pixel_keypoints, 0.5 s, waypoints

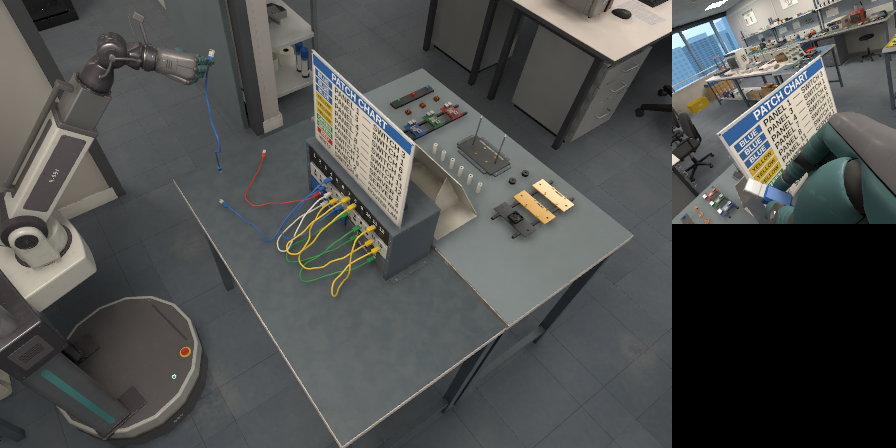R -338 -428 1272, 48 -28 83, 83 45 -32, 0, tips 13 37 122, 16 59 122, 7 33 70, -8 28 64, -17 31 56. Base. Camera 1400, 0 -59 -80

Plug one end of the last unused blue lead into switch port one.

R340212584379222566381227564t506516494i502486496m500500500r500500499l500500500 B500500500
